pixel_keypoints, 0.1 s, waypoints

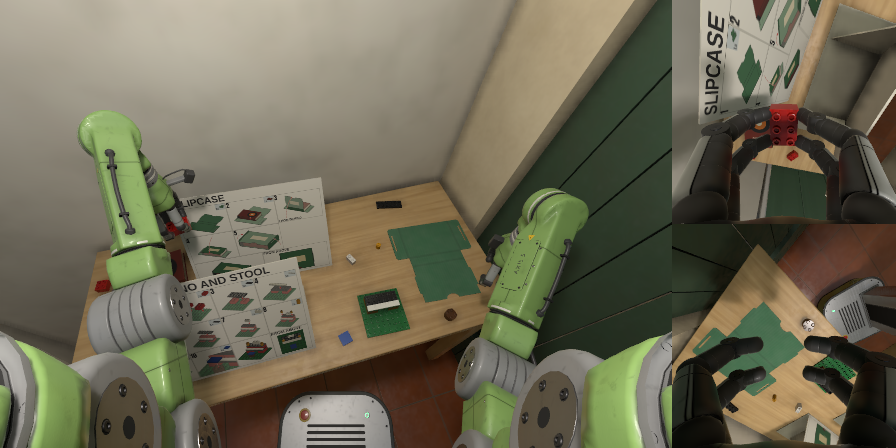R 392 124 731, 0 57 82, -49 72 -49, 40, tips 18 -28 131, 18 28 130, -18 28 130, -18 -28 131. L -378 1 689, -1 57 82, 47 73 -50, 25, tips 18 20 146, 18 -21 146, -18 -21 146, -18 20 146. Base. Head 0 55. Camera 871, 0 -57 -82

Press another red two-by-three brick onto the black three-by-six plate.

R678537498657557501651588496t500500500i500500500m500500500r500500500 L355435524377492526374479515t500475488i500536480m500536481r500464481 B500500500 E501500
